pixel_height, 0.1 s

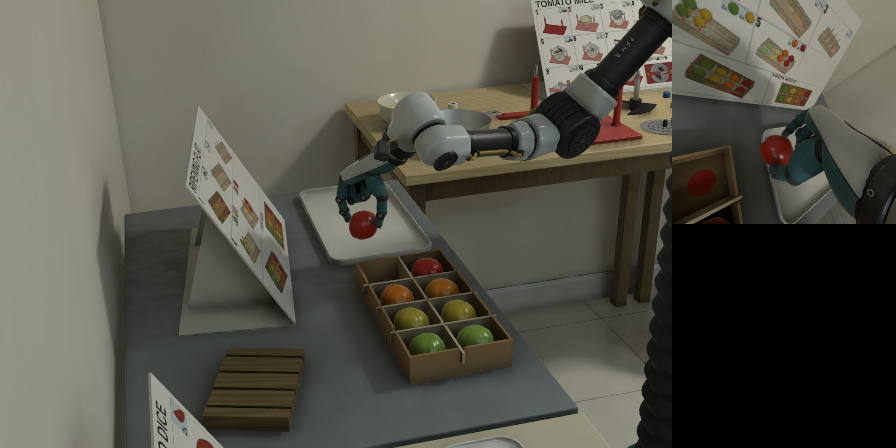R 18 648 1432, 0 100 0, -88 0 48, 30, tips 14 15 124, 15 75 125, 6 45 62, -10 42 56, -22 42 51. Base. Camera 749, -2 42 91, 100 5 0

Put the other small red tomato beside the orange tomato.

R371229101500503500485t501513498i501489499m500499501r500499501l500500500 B500500500
